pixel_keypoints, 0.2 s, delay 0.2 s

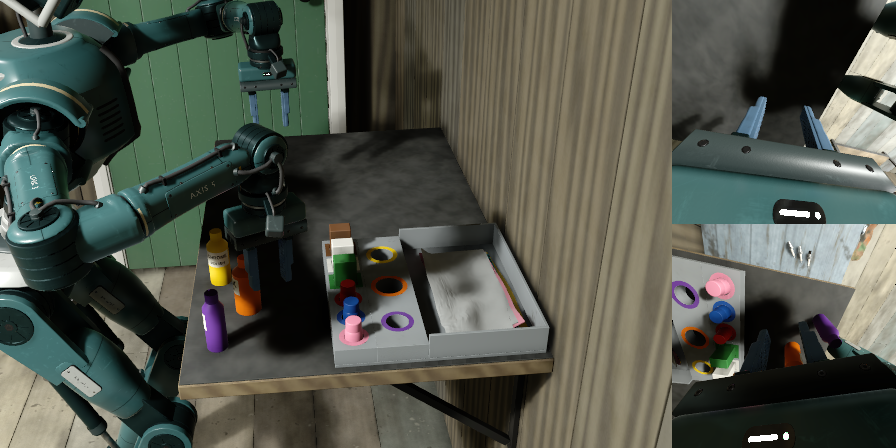R -99 79 1166, 3 87 49, -88 26 -40, 41. L -133 -210 1581, 3 87 50, -99 10 -11, 49. Base. Camera 1608, -3 -87 -50

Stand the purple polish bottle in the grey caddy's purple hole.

R377467508402558514366584500 L430260500418347500451343500
